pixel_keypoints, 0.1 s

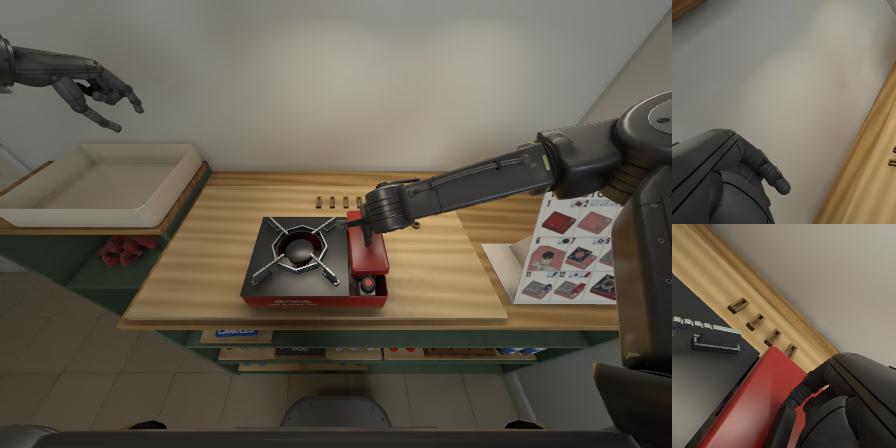R 73 23 558, 0 67 74, 0 -74 67, 34, tips 10 7 104, 12 69 105, 5 38 52, -9 36 47, -18 35 43. L -359 -184 381, 16 45 88, -50 81 -32, 22, tips 12 -15 105, 13 -63 106, 5 -37 62, -8 -34 55, -18 -33 50. Base. Head 0 48. Camera 566, 0 -67 -74

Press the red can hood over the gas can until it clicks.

R534457499529521509527503491t502531494i504469492m500500500r500500500l500500500 L194211499279352497300325501t500500500i500500500m500500500r500500500l500500499 B500500500
